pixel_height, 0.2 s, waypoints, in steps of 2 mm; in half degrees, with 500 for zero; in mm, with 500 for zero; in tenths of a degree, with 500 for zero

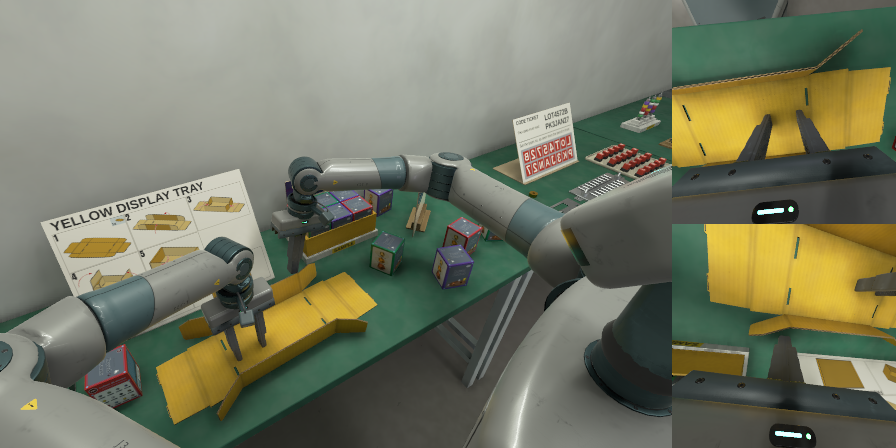R -111 651 661, -17 98 -12, -79 -21 -57, 0. L -188 688 452, 0 100 0, -81 0 -58, 46. Base. Camera 1503, 0 61 79, 100 0 0

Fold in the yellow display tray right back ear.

R304271414499501502500 L250349401500500500500 B500500500
